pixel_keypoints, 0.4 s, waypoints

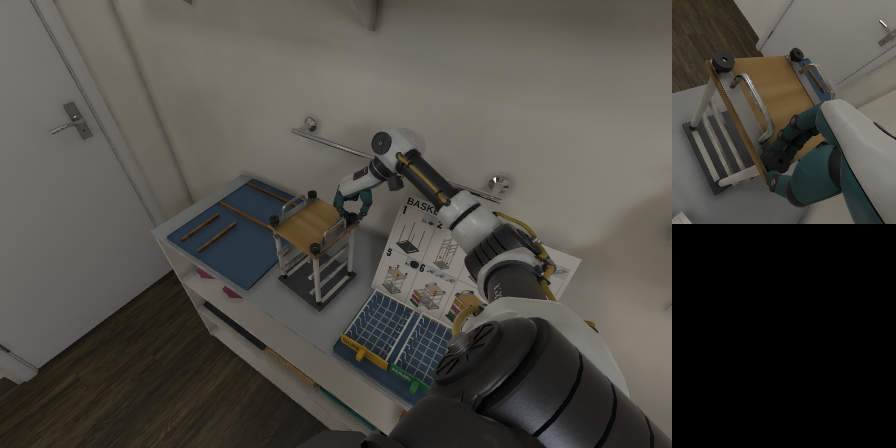R 43 -23 800, 0 73 69, -99 -9 9, 19, tips 15 30 124, 23 64 125, 6 63 125, -10 40 64, -21 40 58. Base. Head -43 43. Camera 786, 0 -73 -68

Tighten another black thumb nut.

R518427500520487497511483503t501510498i500494498m500497498r500500496l501501497 B500500500 E500499
